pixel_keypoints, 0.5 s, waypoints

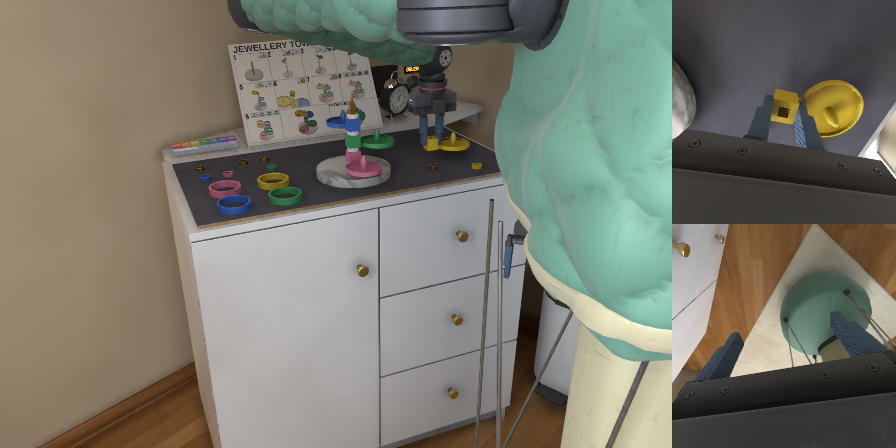R 429 115 1312, -5 96 28, 90 16 -41, 110. L 241 -215 1551, 3 90 43, 96 -15 23, 27. Camera 1329, -3 -91 -42

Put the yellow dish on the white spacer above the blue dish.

R705498500 L578262462585337455569335472
